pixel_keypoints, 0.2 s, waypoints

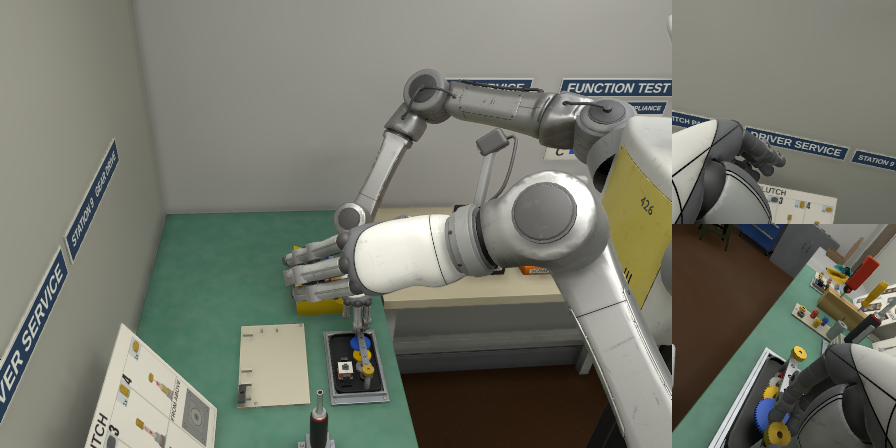R 52 221 1283, -3 84 55, 5 55 -84, 15, tips 16 35 134, 26 67 135, 6 66 134, -11 46 60. L 11 36 625, -35 16 92, 91 -18 38, 104, tips 9 10 133, 25 -112 135, 7 -113 135, -11 -113 131. Camera 1776, 4 -82 -56

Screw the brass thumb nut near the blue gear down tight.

R526582501524639495521647505t500513496i499493498m500494497 L557524500557530500457563500
